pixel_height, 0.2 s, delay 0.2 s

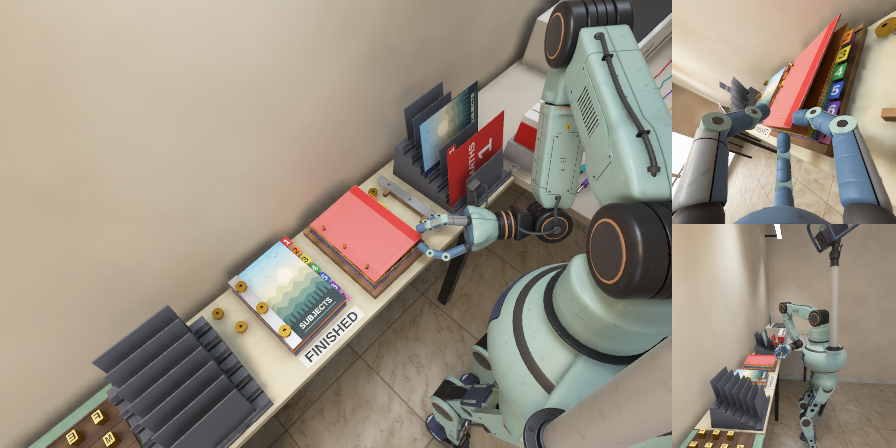R 140 726 470, -99 13 0, 13 98 15, 32, tips 0 -27 147, 14 11 144, -23 13 147. Base. Camera 803, -5 82 57, 100 6 0

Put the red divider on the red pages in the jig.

R425231077500500500504t500500500i508501503m500500500 B500500500
